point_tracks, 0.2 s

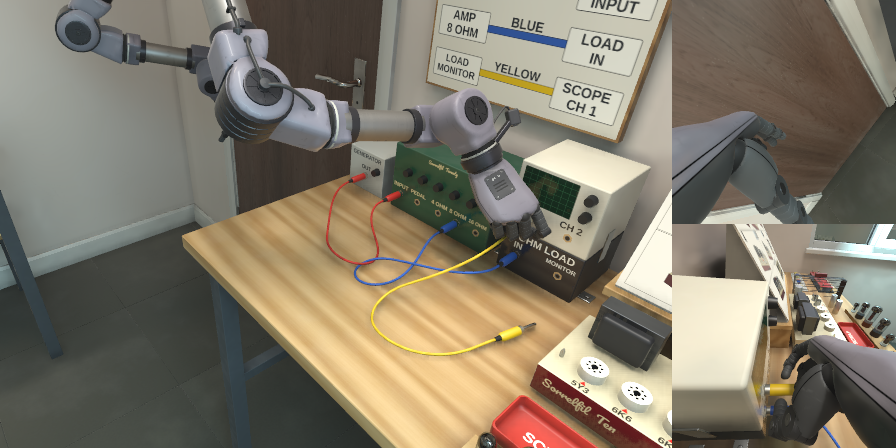R 312 8 818, 35 59 73, 35 64 -68, 15, tips 16 26 109, 23 67 109, 5 43 73, -11 40 66, -27 38 59. L -285 -262 1449, -28 66 70, -85 18 -50, 96, tips 15 12 123, 26 -105 124, 5 -106 125, -16 -106 122, -40 -102 103. Base. Camera 542, 3 -84 -54
0: (513.6, 181.4, 0.730)
1: (513.0, 221.2, 0.830)
2: (525.6, 234.3, 0.806)
3: (0.016, 0.026, 0.109)
4: (0.023, 0.067, 0.109)
5: (0.005, 0.043, 0.073)
6: (-0.011, 0.040, 0.066)
7: (-0.027, 0.038, 0.059)
10: (245.8, 102.4, 1.365)
11: (221.3, 137.5, 1.420)
12: (257.9, 134.0, 1.478)
13: (0.015, 0.012, 0.123)
14: (0.026, -0.105, 0.124)
15: (0.005, -0.106, 0.125)
16: (-0.016, -0.106, 0.122)
17: (-0.040, -0.102, 0.103)
base: (0.000, 0.000, 0.000)

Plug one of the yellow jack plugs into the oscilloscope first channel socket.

0: (513.4, 179.5, 0.727)
1: (512.9, 219.8, 0.826)
2: (525.2, 232.7, 0.803)
3: (0.015, 0.026, 0.108)
4: (0.022, 0.066, 0.109)
5: (0.005, 0.044, 0.074)
6: (-0.012, 0.040, 0.066)
7: (-0.027, 0.037, 0.059)
10: (245.8, 102.3, 1.365)
11: (221.3, 137.5, 1.420)
12: (257.9, 134.0, 1.478)
